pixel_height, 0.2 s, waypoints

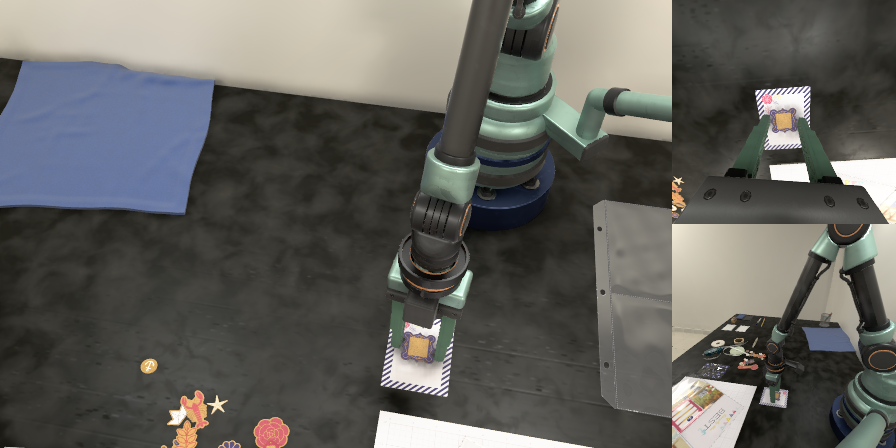R 97 750 450, 0 100 0, 94 0 -35, 41. Camera 766, 0 76 64, 100 0 0

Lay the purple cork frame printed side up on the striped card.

R419345014500500500498
